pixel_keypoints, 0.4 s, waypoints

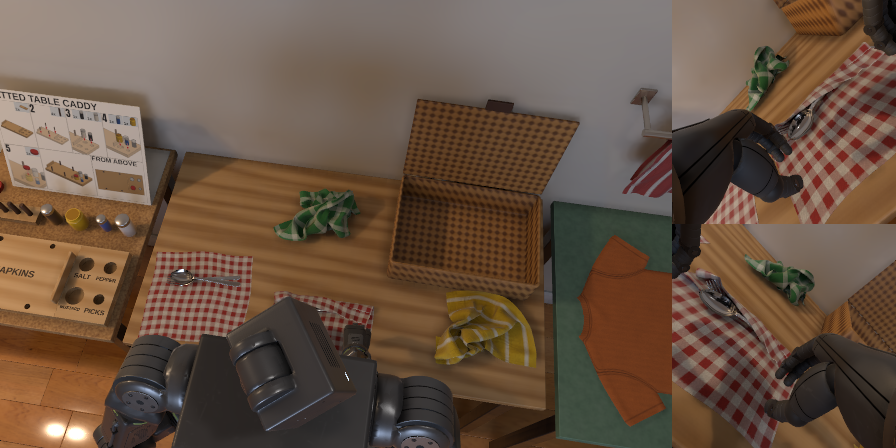R 35 296 1375, 0 40 92, 8 -91 40, 25, tips 12 21 104, 18 58 105, 3 58 105, -11 58 102, -23 60 91. L -137 275 1384, 1 40 91, -22 89 -39, 24, tips 12 -21 104, 17 -58 105, 4 -58 105, -10 -58 102, -23 -60 91. Base. Camera 1420, 1 -45 -89

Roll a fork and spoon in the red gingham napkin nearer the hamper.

R513670515511701511513676513t500500500i500500500m500501499r500500500l500500500 L439658513441690509447664511t500500500i500500500m500500500r500500500l500500500 B500500500
